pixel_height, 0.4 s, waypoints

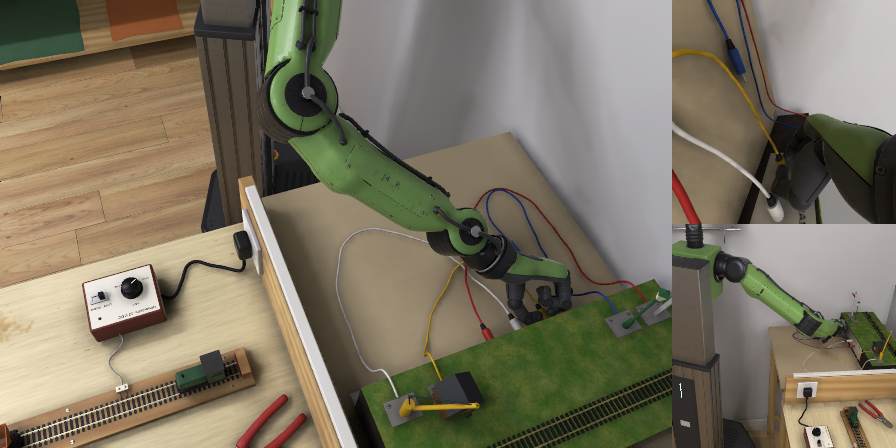R 382 797 367, 38 68 -63, 91 -15 39, 2, tips 20 34 106, 18 57 108, 6 45 63, -10 44 56. Base. Camera 841, 6 83 55, 100 -7 0

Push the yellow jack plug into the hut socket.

R548322044500501500498t500514492i503486492m500500500r500500500 B500500500
